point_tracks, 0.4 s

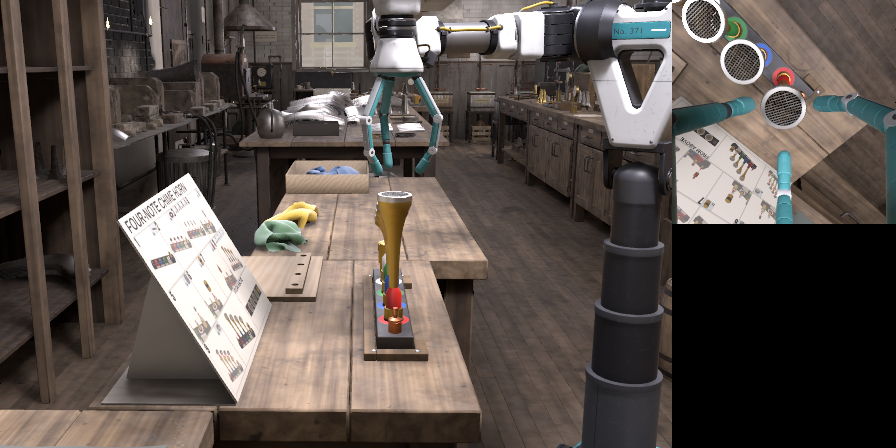R 97 -96 1215, 1 98 21, 22 21 -95, 66, tips 0 -39 199, 34 20 200, -34 20 200. Base. Camera 471, -1 -98 -22
0: (395.2, 90.3, 1.190)
1: (386.8, 161.2, 1.256)
2: (402.4, 168.1, 1.174)
3: (0.000, -0.039, 0.199)
4: (0.034, 0.020, 0.200)
5: (-0.034, 0.020, 0.200)
base: (0.000, 0.000, 0.000)

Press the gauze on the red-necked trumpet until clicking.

0: (395.1, 88.5, 1.189)
1: (386.7, 159.5, 1.256)
2: (402.3, 166.5, 1.174)
4: (0.035, 0.020, 0.200)
